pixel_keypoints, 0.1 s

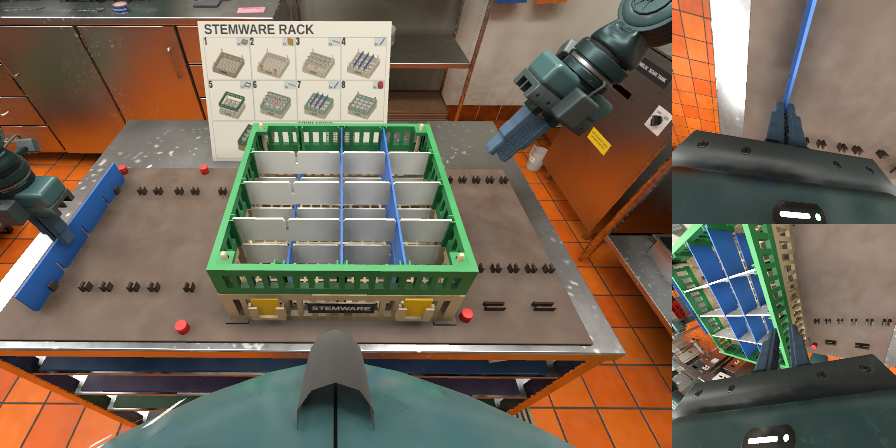R 245 -112 490, -50 57 65, 86 34 37, 15. L -484 22 585, 1 67 75, 100 0 -1, 2. Base. Head 0 48. Camera 504, 0 -67 -74

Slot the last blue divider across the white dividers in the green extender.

R742283500 L175436489229513491220513491 B500500500 E500500
